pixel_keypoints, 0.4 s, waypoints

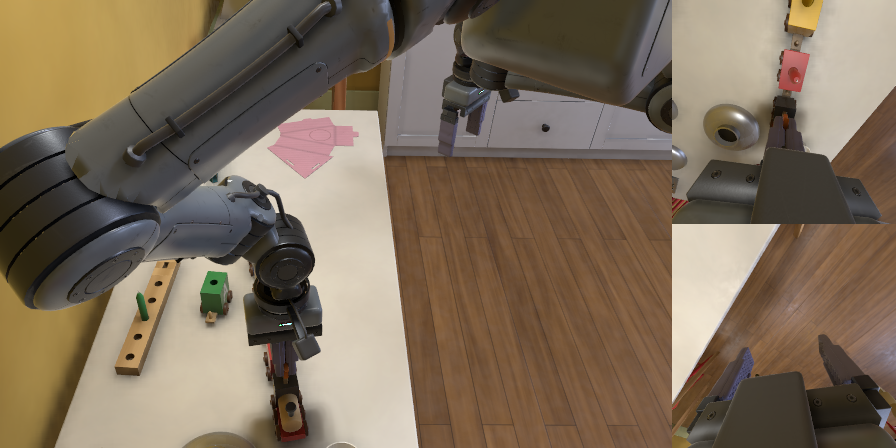R 241 -167 1212, -2 77 63, 64 -48 60, 94. L -71 192 865, -3 77 64, 98 -11 18, 6. Base. Camera 800, 2 -77 -64

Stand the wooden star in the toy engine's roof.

R632286500 L446624508455710507442714508 B500500500
